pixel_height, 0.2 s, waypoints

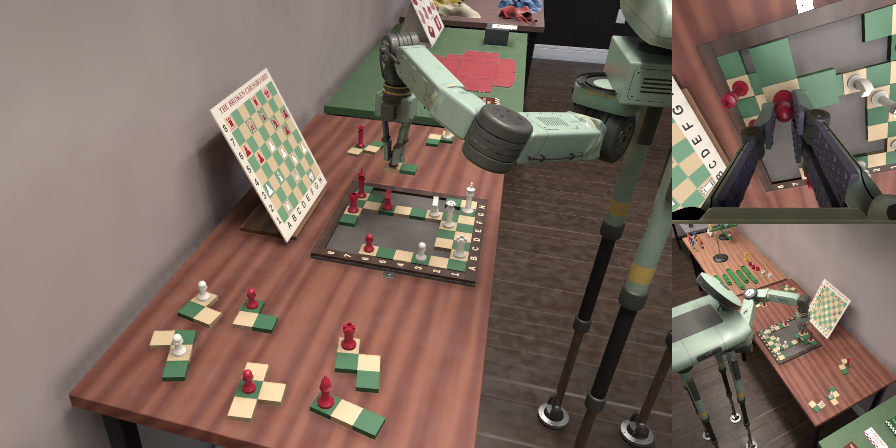R 139 583 1255, 0 100 1, 85 1 -52, 15. Base. Camera 731, 0 53 85, 100 -1 0

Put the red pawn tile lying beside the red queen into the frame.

R392167146499500500485 B500500500
